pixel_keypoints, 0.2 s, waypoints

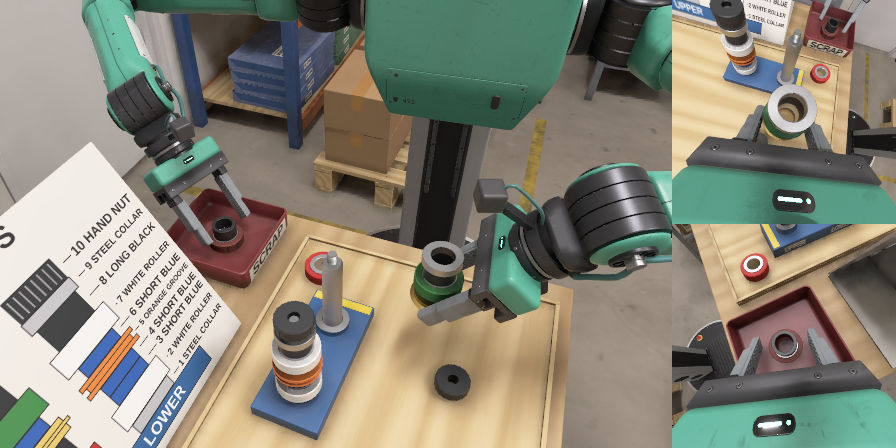R -171 0 826, 52 82 22, -61 54 -58, 68. L 113 77 615, -64 41 65, 28 -67 69, 57. Camera 613, 0 -72 -69

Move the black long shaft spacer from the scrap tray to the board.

R341398500399486486376511515 L691540499603567493594633506
